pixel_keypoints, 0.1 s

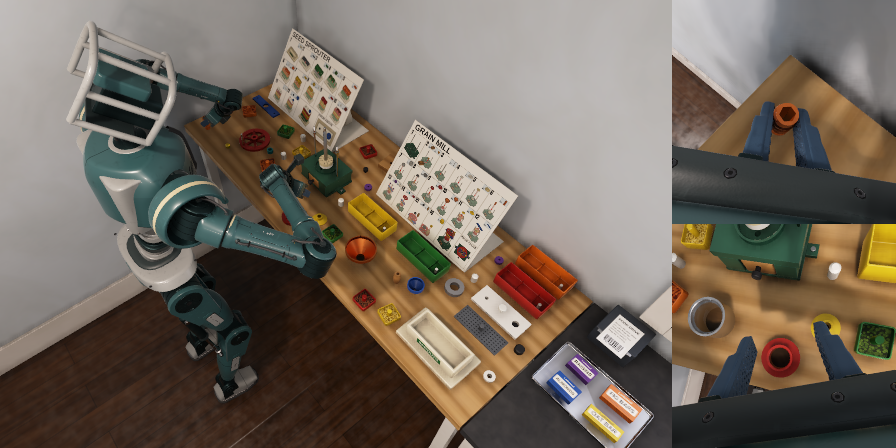R -122 -109 1627, 27 11 96, 88 37 -29, 58. L -501 -397 1954, -65 22 73, 38 -74 56, 21. Base. Camera 1371, 0 -61 -79

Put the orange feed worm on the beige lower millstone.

R448438500 L392330476381342478377346484
